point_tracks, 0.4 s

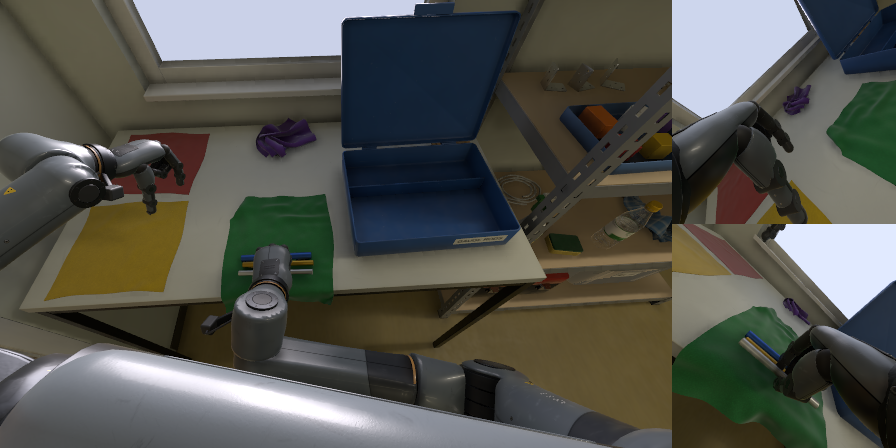R -129 103 617, 3 33 94, -11 -94 33, 7, tips 17 35 123, 25 59 125, 6 58 125, -14 43 57. L -341 -90 608, 11 41 91, -35 87 -35, 53, tips 9 27 114, 24 -50 122, 6 -36 73, -12 -33 67. Base. Head 10 56. Camera 1398, 0 -56 -83
0: (259.6, 259.5, 0.503)
1: (275.3, 277.4, 0.612)
2: (274.8, 264.8, 0.621)
3: (0.017, 0.035, 0.123)
4: (0.025, 0.059, 0.125)
5: (0.006, 0.058, 0.125)
6: (-0.014, 0.043, 0.057)
10: (131.9, 143.2, 0.500)
11: (164.9, 195.0, 0.596)
12: (183.8, 166.7, 0.621)
13: (0.009, 0.027, 0.114)
14: (0.024, -0.050, 0.122)
15: (0.006, -0.036, 0.073)
16: (-0.012, -0.033, 0.067)
base: (0.000, 0.000, 0.000)
head: (0.173, 0.978)

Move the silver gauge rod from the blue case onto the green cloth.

0: (261.3, 261.3, 0.513)
1: (276.3, 277.6, 0.623)
2: (275.9, 268.6, 0.629)
3: (0.017, 0.042, 0.121)
4: (0.025, 0.054, 0.123)
5: (0.006, 0.052, 0.123)
6: (-0.013, 0.043, 0.057)
13: (0.009, 0.029, 0.114)
16: (-0.013, -0.034, 0.067)
